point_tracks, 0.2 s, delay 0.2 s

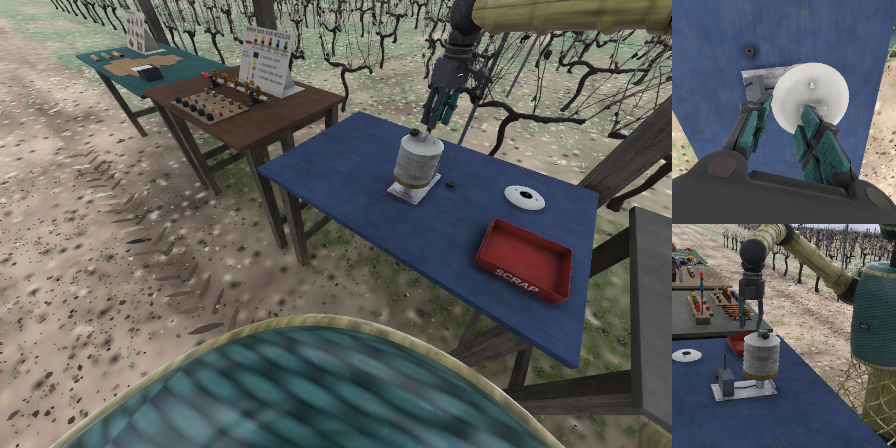R 295 -312 660, 0 65 76, -89 36 -30, 40. Base. Camera 557, 0 -65 -76
0: (451.1, 69.4, 0.569)
1: (442.8, 114.9, 0.669)
2: (427.4, 119.3, 0.651)
base: (0.000, 0.000, 0.000)

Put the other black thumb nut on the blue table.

0: (424.9, 74.7, 0.582)
1: (421.1, 118.9, 0.681)
2: (404.5, 122.7, 0.665)
